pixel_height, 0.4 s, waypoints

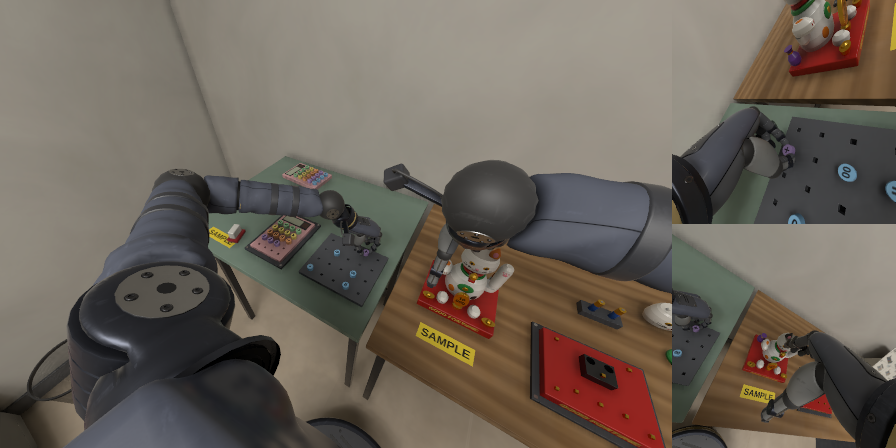R 195 331 258, 0 100 0, 67 0 74, 96, tips 15 -12 123, 21 106 124, 4 106 125, -13 107 122, -28 104 102. L 94 569 473, 2 100 1, -97 2 -24, 5, tips 15 -32 124, 16 -60 125, 7 -44 72, -10 -41 64, -21 -40 58. Base. Camera 601, 0 69 72, 100 0 0

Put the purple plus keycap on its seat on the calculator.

R447258270 L360244057500501500495t502485495i502514496m500500495r500500496l500500496 B500500500
